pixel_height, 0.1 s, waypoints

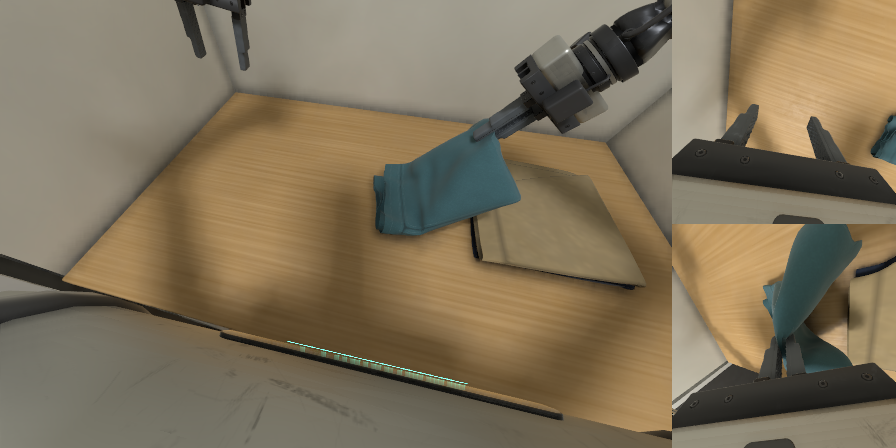R 249 236 327, -52 85 12, 82 53 -20, 8. L -201 171 465, -17 98 3, 97 17 -19, 69. Base. Head 12 57. Camera 412, 0 84 54, 100 0 0

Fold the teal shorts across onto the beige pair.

R505134183499501499499 L221054241500500501500 B500500500 E503498
